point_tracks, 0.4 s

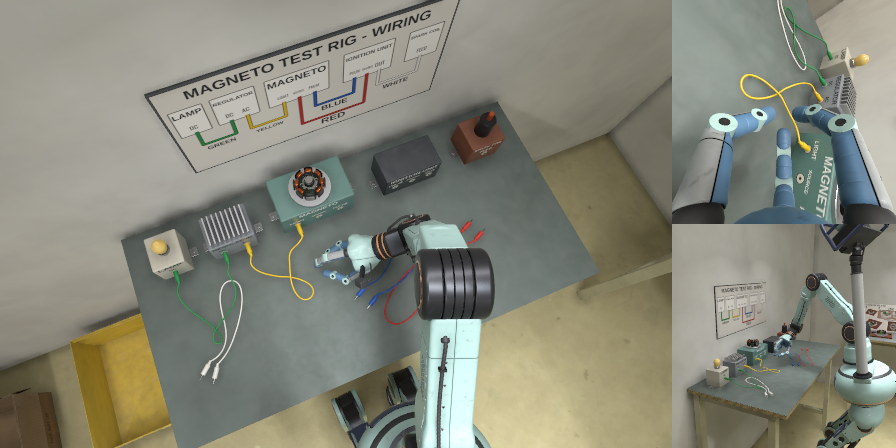R -29 100 1118, -83 30 47, -41 -90 -13, 23, tips 0 -19 146, 17 10 146, -17 9 146. Base. Camera 2003, 1 -32 -95
0: (365.7, 250.6, 1.061)
1: (326.7, 272.1, 1.121)
2: (319.5, 256.3, 1.115)
3: (0.000, -0.019, 0.146)
4: (0.017, 0.010, 0.146)
5: (-0.017, 0.009, 0.146)
base: (0.000, 0.000, 0.000)

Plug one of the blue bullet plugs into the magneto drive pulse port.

0: (376.5, 239.7, 1.072)
1: (343.4, 271.4, 1.125)
2: (332.4, 258.5, 1.117)
5: (-0.016, 0.010, 0.146)
